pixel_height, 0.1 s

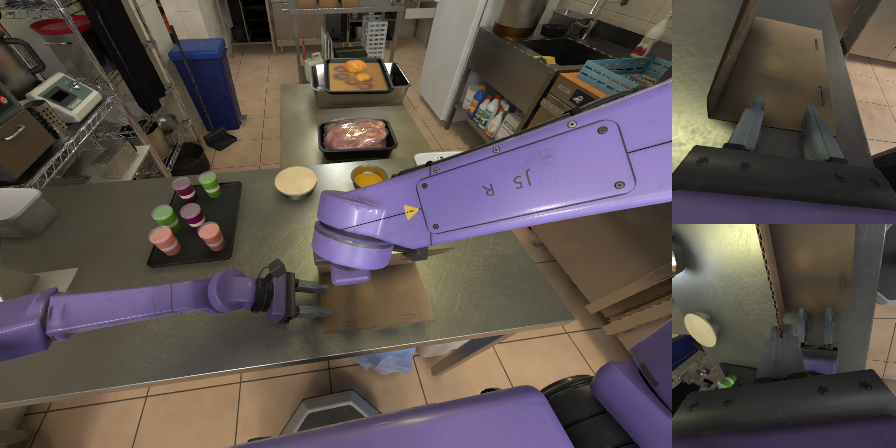R 10 387 235, -4 93 38, 11 38 -92, 2. L -30 555 232, 88 45 11, 12 0 -99, 45. Base. Head -10 51. Camera 575, 0 77 63, 100 0 0

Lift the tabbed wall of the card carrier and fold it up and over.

R340254180501500500498 L322301009500500503500 B500500500
